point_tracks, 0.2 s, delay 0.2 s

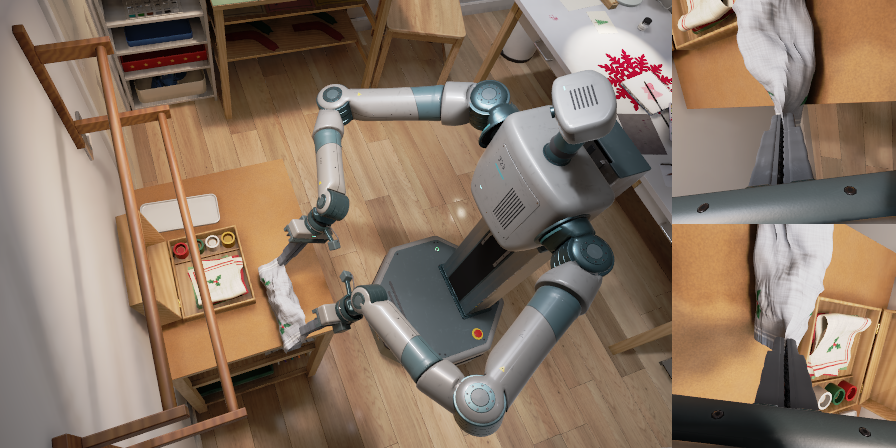R -155 106 1449, -57 60 56, -73 -5 -68, 2. L -83 291 1362, -63 43 65, 73 4 68, 2. Base. Camera 1448, 13 -46 -88
0: (303.9, 235.2, 1.382)
1: (285.0, 259.2, 1.457)
2: (279.0, 259.2, 1.442)
10: (332.1, 315.8, 1.284)
11: (307.7, 328.7, 1.370)
12: (301.5, 329.5, 1.355)
base: (0.000, 0.000, 0.000)

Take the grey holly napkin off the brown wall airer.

0: (314.8, 236.6, 1.415)
1: (295.6, 260.1, 1.489)
2: (290.3, 260.1, 1.476)
10: (342.9, 315.1, 1.318)
11: (318.3, 327.7, 1.402)
12: (312.9, 328.4, 1.389)
